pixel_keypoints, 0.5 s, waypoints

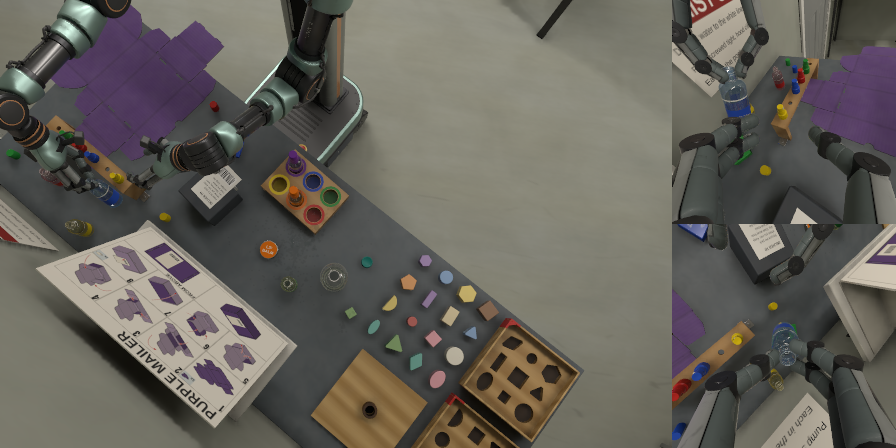R -563 -101 1082, 26 48 84, 22 82 -54, 8, tips 0 -12 145, 12 14 146, -12 12 147. L -456 -140 1119, -80 2 59, 27 -88 39, 54, tips 0 36 146, 12 -35 147, -12 -35 147. Base. Camera 1303, 0 -17 -99

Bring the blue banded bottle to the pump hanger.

R214386492254431491253440494t500516493i500487495m500486495 L313437473287426472272471464t500500500i500500500 B500500500
